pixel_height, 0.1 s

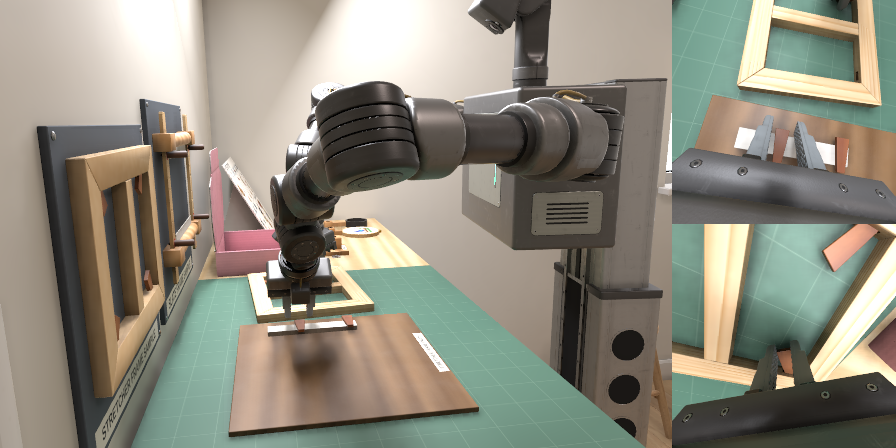R -52 371 1235, 12 98 13, -72 0 70, 18. L -79 344 937, -8 82 57, 99 0 13, 29. Base. Camera 388, 0 19 98, 100 3 0

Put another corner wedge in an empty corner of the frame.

R320275018500500500482 L298314033500500500500 B500500500
